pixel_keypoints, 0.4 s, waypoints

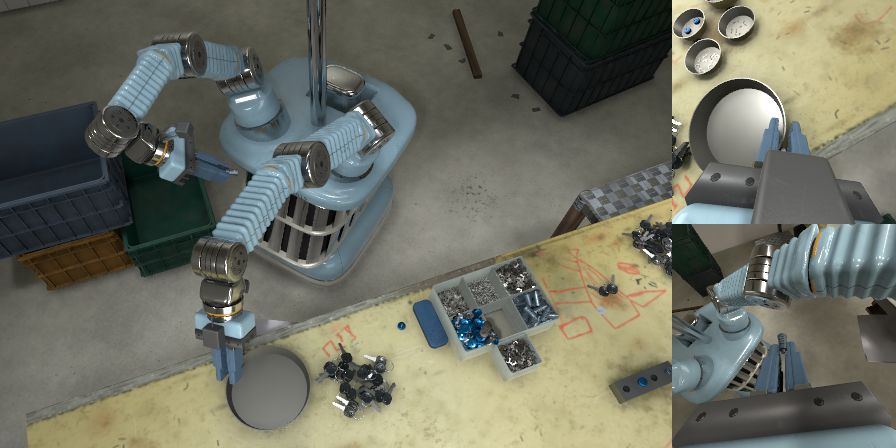R -231 -104 1122, 72 26 64, 16 84 -52, 11. L -192 267 1004, 0 94 35, -92 -13 36, 17. Camera 1028, 1 -53 -85

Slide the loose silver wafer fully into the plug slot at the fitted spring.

R330391500384415499385429501 L397587486390678480409684480
